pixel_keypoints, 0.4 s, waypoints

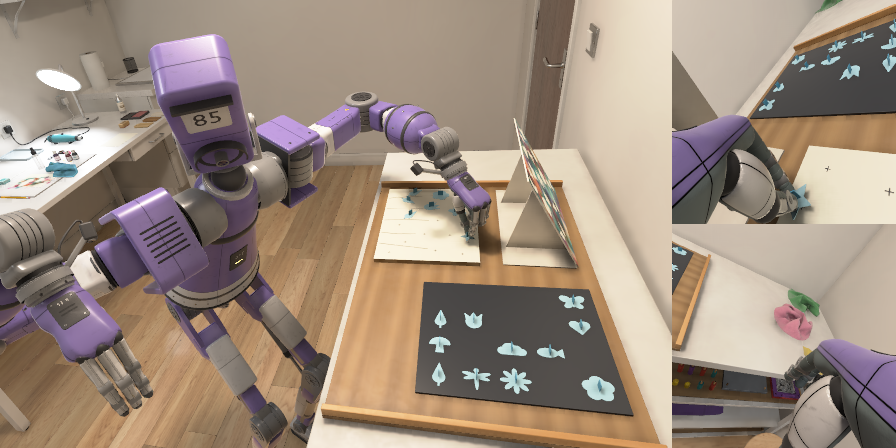R -297 203 616, 13 82 55, 74 29 -61, 96, tips 15 -12 123, 21 106 124, 4 106 125, -13 107 122. L 325 16 1083, 15 86 49, -55 -34 76, 0, tips 15 -41 124, 16 -52 125, 6 -44 66, -10 -42 58. Camera 1587, -13 -82 -55

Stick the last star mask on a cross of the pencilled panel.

L630452511627514513636520508t501494498i501506498m500500500r500500500
